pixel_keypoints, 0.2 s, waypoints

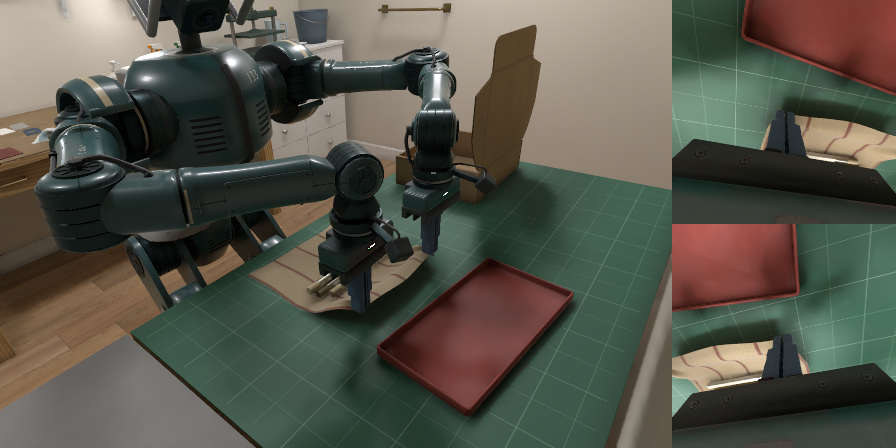R 36 115 644, 7 87 50, -65 42 -63, 2. L 166 38 770, 7 88 48, -67 39 -63, 2. Base. Camera 468, -6 -87 -49

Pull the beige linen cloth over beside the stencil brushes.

R500474507514577502502590498 L580409510579507507584501503 B500500500
